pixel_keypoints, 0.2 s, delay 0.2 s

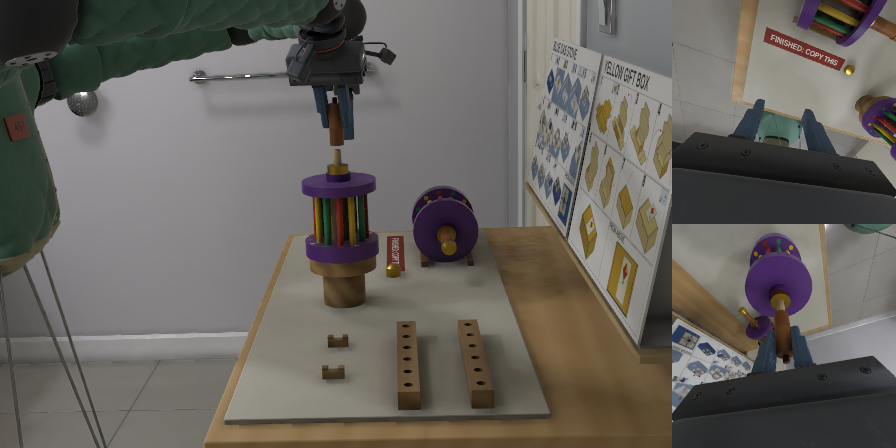R 0 -163 1408, 14 77 62, -97 -1 23, 20. L 22 -176 1715, 5 97 25, 4 25 -97, 53. Camera 509, -5 -97 -26

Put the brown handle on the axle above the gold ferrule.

R487243502505344504493345501 L507264500
